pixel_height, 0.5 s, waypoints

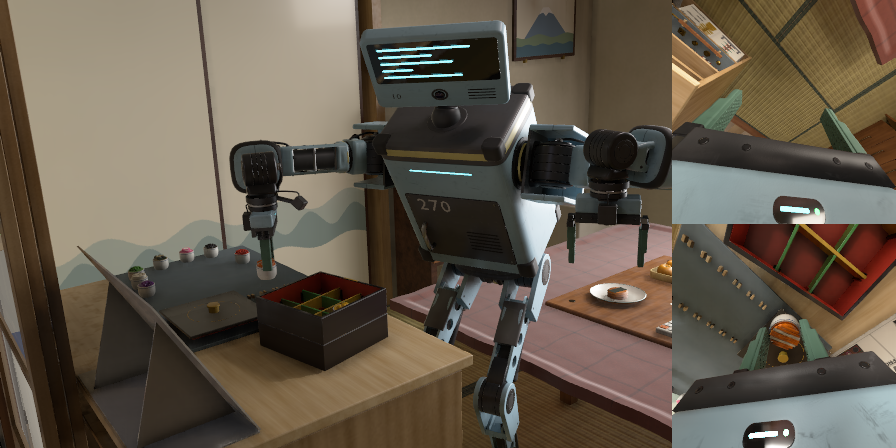R -177 455 1398, 1 100 2, 1 2 -100, 43. L 487 425 1207, 0 100 -1, 93 0 -38, 110. Base. Camera 613, -2 26 97, 100 6 0

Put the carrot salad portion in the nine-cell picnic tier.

R279272160500497500496 L605257188500500500500 B500500500
